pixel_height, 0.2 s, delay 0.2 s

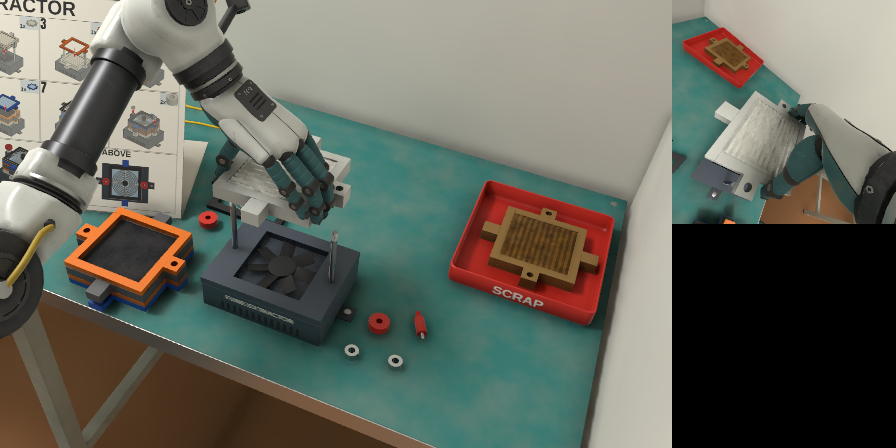R -42 529 619, 0 100 0, 92 0 -39, 96, tips 15 -18 120, 21 113 120, 4 112 122, -12 113 118, -28 104 102. Base. Camera 733, 4 69 73, 100 -6 0

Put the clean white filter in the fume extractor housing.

R272193195501500499500t498524504i499478506m500487502r500497501l500501500 B500500500
